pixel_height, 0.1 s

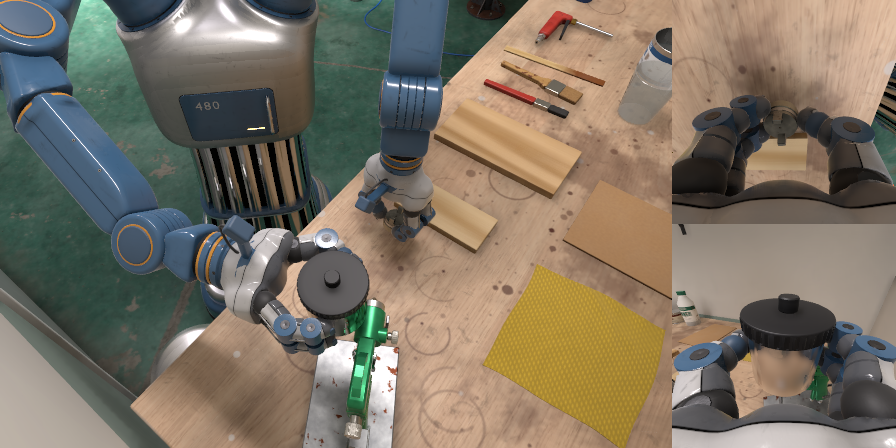R -10 469 233, 94 -5 -34, -34 5 -94, 59, tips 0 -40 116, 15 42 117, -15 42 117. L 85 632 448, -1 100 -9, -79 4 62, 25, tips 0 24 115, 16 -21 116, -17 -25 117. Camera 687, -1 83 56, 100 1 0

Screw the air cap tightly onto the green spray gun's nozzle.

R329292218500500500485t500515496i500487498m500488498 L391210084476500504485t500493497i499503499m502509497
